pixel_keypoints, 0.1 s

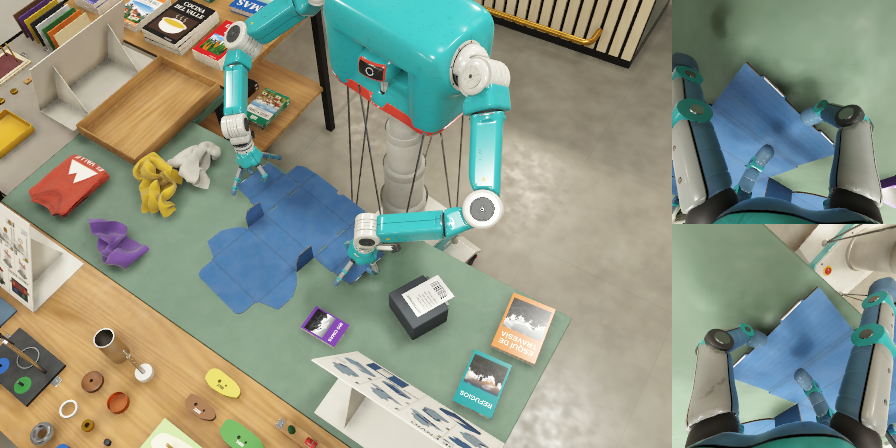R -249 -149 1934, 22 65 73, 66 45 -60, 44, tips 0 -32 116, 96 0 109, 0 25 111, -96 0 109. L 69 110 1722, -5 45 89, 70 65 -29, 43, tips 0 31 115, 96 0 108, 0 -25 111, -97 0 108. Base. Camera 1501, -8 -56 -82

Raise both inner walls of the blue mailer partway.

R415392487419423489428435497t500515493i500500500m500500500r500500500 L518516503526557498514543499t500485494i500500500m500501500r500500500 B500500500
